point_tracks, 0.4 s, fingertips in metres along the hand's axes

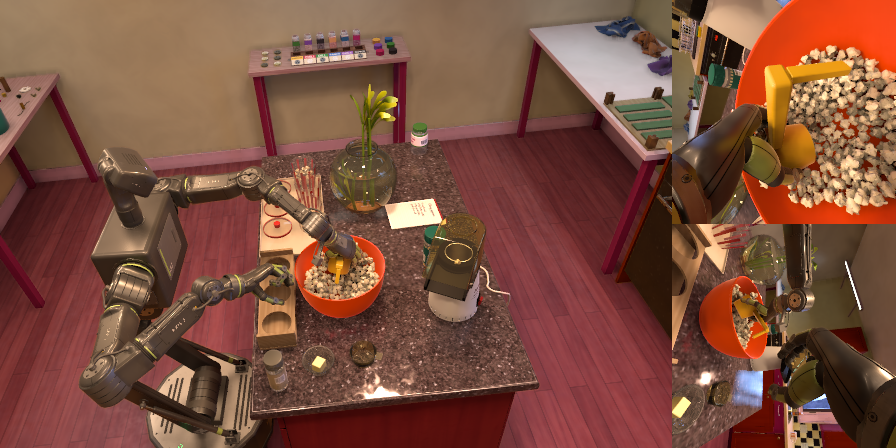R -140 183 1419, 76 52 39, 31 -81 50, 42, tips 15 19 124, 24 75 125, 6 76 125, -10 40 66, -21 39 59. L 12 123 1722, -16 46 88, -98 -16 -9, 68, tips 16 -7 125, 21 -89 126, 4 -90 126, -13 -91 121, -28 -85 109. Base. Camera 2267, -7 -74 -66
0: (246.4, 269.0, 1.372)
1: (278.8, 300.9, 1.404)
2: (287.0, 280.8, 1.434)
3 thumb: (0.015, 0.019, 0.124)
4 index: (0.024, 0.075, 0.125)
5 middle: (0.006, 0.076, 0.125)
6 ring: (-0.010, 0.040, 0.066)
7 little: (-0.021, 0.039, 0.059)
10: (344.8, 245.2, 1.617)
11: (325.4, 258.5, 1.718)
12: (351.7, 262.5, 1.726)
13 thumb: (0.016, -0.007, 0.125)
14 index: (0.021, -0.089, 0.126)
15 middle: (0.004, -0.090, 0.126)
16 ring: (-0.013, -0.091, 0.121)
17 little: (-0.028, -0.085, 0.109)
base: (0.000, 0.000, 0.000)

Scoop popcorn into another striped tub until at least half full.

0: (246.4, 268.8, 1.372)
1: (278.8, 300.8, 1.404)
2: (287.0, 280.6, 1.435)
3 thumb: (0.015, 0.018, 0.124)
7 little: (-0.021, 0.039, 0.060)
10: (341.7, 232.1, 1.580)
11: (327.6, 253.8, 1.674)
12: (350.4, 255.7, 1.675)
13 thumb: (0.017, -0.038, 0.121)
14 index: (0.021, -0.072, 0.125)
15 middle: (0.004, -0.080, 0.125)
16 ring: (-0.012, -0.086, 0.122)
